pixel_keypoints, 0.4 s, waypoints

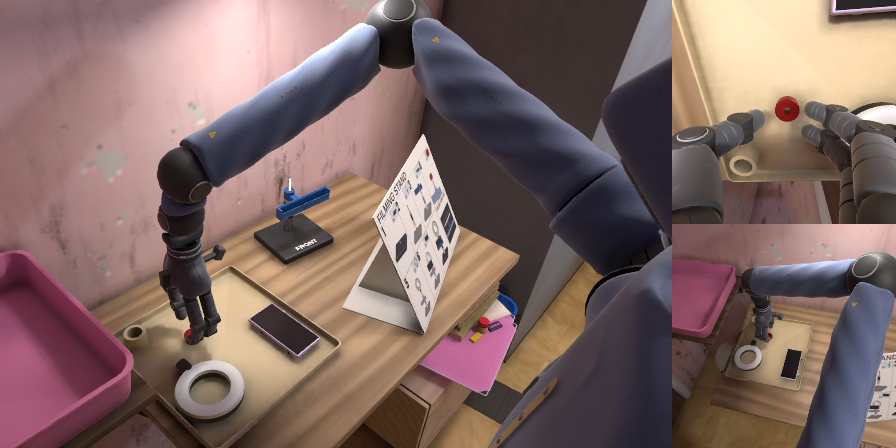R -293 195 1060, -11 80 58, 67 49 -55, 44, tips 0 -34 176, 15 33 178, -15 33 178. Base. Camera 851, 8 -81 -58

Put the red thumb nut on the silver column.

R351591516349644513363669516t500502500i500498500m500500501 B500500500
